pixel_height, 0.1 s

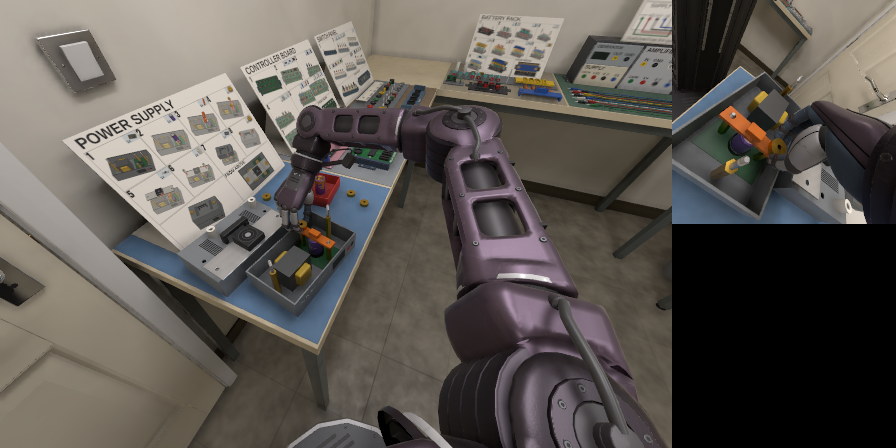R -77 399 389, 0 100 0, -53 0 -85, 19, tips 12 21 105, 20 53 106, 5 54 106, -8 34 55, -18 33 50. Base. Head -31 46. Camera 483, 0 72 70, 100 0 0

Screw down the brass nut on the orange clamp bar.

R300223084500506500483t501514497i499497498m500495498r500500498l500500499 B500500500
